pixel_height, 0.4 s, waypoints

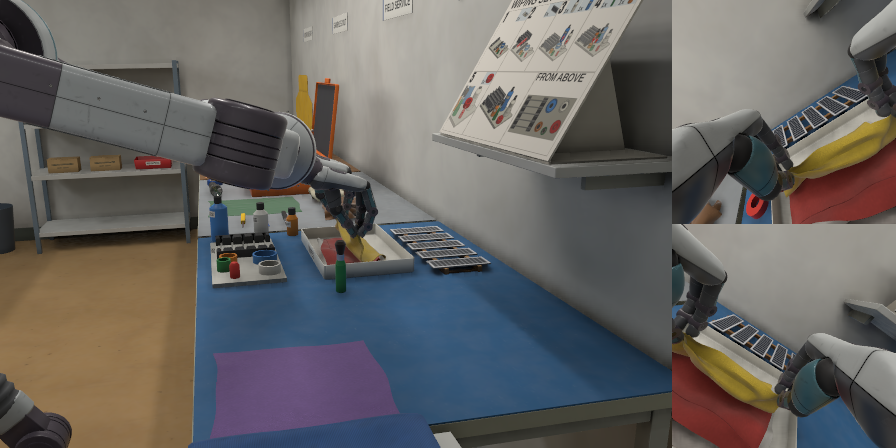R 41 359 1368, 23 97 5, 95 -24 20, 0, tips 18 48 153, 30 62 154, 6 64 155. L 9 360 1561, 23 97 4, -95 23 -20, 0, tips 23 -41 153, 30 -63 154, 6 -60 154. Base. Camera 455, 0 25 97, 100 2 0

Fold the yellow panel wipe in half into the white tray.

R367220112500500500500t504508498i500495498m500497499 L349202111500500500499t500493498i500503498m500503498 B500500500
